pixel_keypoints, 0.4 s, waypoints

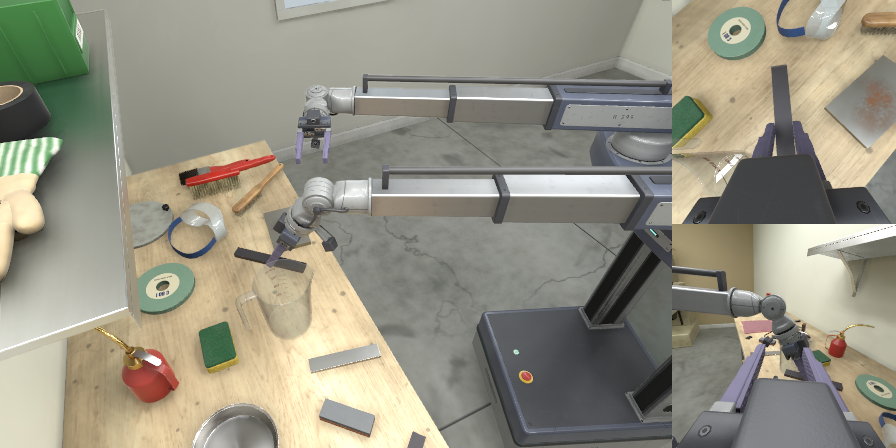R -57 -156 961, -3 77 -64, -100 1 6, 52. L -148 80 974, -48 56 68, 31 -61 73, 25. Camera 801, -5 -72 -69

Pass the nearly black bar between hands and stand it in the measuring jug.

R476325465489372464458373464 L454480459436521454433530472
